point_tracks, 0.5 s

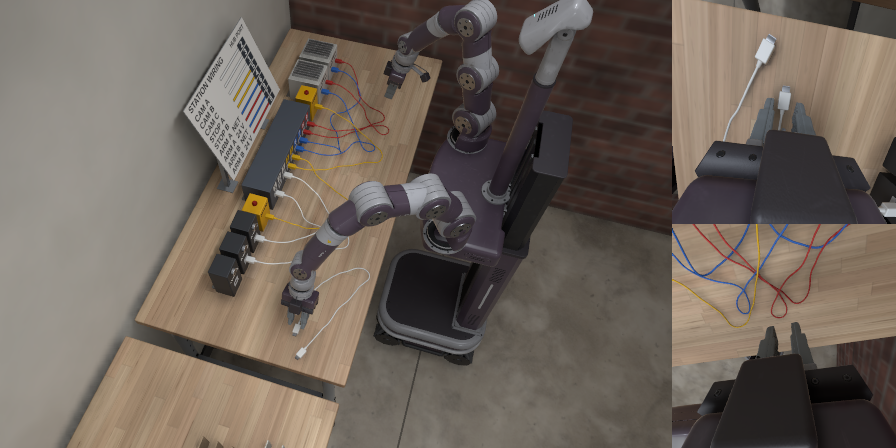R 186 -454 1890, -20 46 86, 29 -82 50, 22. L -111 282 1602, -11 77 63, -94 -28 17, 29. Base. Camera 1551, 0 -53 -85
0: (399.8, 66.1, 1.787)
1: (387.8, 95.0, 1.880)
2: (390.7, 86.6, 1.901)
10: (299.7, 291.4, 1.527)
11: (288.9, 317.5, 1.607)
12: (304.6, 322.7, 1.598)
base: (0.000, 0.000, 0.000)

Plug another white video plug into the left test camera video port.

0: (399.8, 66.3, 1.787)
1: (387.8, 95.3, 1.880)
2: (390.7, 86.8, 1.901)
10: (298.9, 293.8, 1.535)
11: (288.5, 320.4, 1.613)
12: (304.4, 324.8, 1.606)
